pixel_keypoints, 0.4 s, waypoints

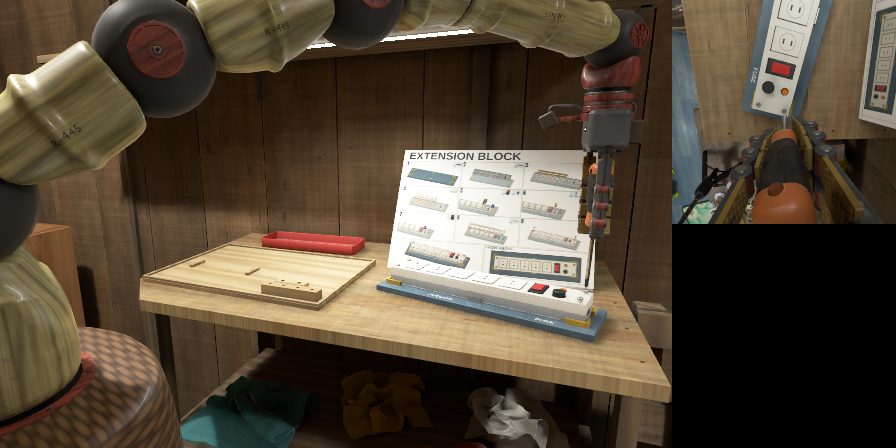R 414 2 724, 3 98 21, 37 -21 91, 27. Base. Camera 1130, -2 -98 -21

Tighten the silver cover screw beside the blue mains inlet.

R764387505762501523750498488 B500500500
